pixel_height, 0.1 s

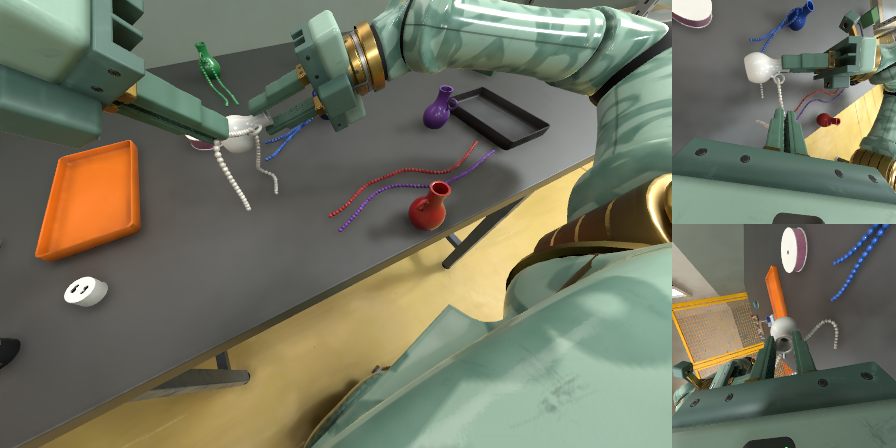R -92 169 284, -91 39 -16, 36 92 17, 23. L -118 125 191, 45 76 46, 89 -44 -13, 4. Camera 272, 0 83 55, 100 0 0

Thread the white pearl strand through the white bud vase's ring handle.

R266114103500500500477 L208126147500500500496
